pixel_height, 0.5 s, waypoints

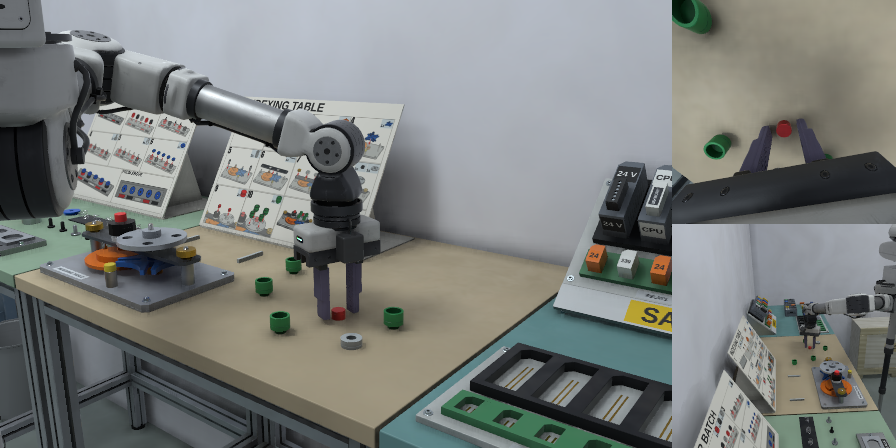R -2 350 861, 0 100 0, 87 0 49, 36. Base. Camera 368, 0 26 97, 100 2 0

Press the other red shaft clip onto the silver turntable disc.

R338307015500500500474 B500500500
